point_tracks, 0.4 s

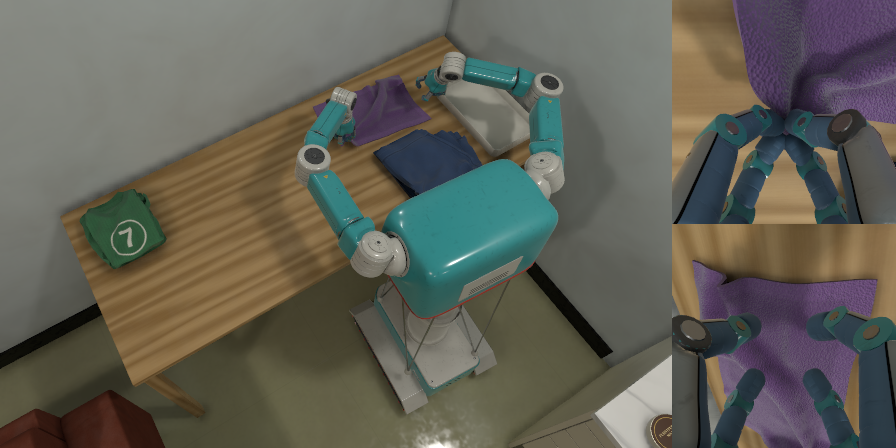R 319 -471 1886, -22 9 97, -36 92 -17, 42, tips 0 -28 123, 27 0 123, 0 28 123, -27 0 123. L 23 -296 1870, 0 42 91, 24 -88 40, 3, tips 0 10 123, 8 0 123, 0 -7 122, -9 0 121. Base. Camera 2351, 0 -47 -88
0: (440.2, 76.2, 1.769)
1: (429.1, 80.8, 1.891)
2: (423.2, 96.3, 1.880)
3: (0.000, -0.028, 0.123)
4: (0.027, 0.000, 0.123)
5: (0.000, 0.028, 0.123)
6: (-0.027, 0.000, 0.123)
10: (342.0, 117.2, 1.761)
11: (342.4, 135.0, 1.875)
12: (340.8, 140.5, 1.865)
13: (0.000, 0.010, 0.123)
14: (0.008, 0.000, 0.123)
15: (0.000, -0.007, 0.122)
16: (-0.009, 0.000, 0.121)
base: (0.000, 0.000, 0.000)

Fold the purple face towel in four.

0: (437.9, 75.9, 1.781)
1: (428.0, 83.2, 1.904)
2: (422.8, 98.5, 1.890)
3: (0.000, -0.028, 0.124)
4: (0.028, 0.000, 0.123)
6: (-0.028, 0.000, 0.123)
10: (341.9, 117.2, 1.760)
11: (342.3, 135.4, 1.874)
12: (340.9, 140.1, 1.865)
13: (0.000, -0.022, 0.094)
14: (-0.032, 0.000, 0.078)
15: (0.000, 0.031, 0.079)
16: (0.029, 0.000, 0.081)
base: (0.001, 0.000, 0.000)
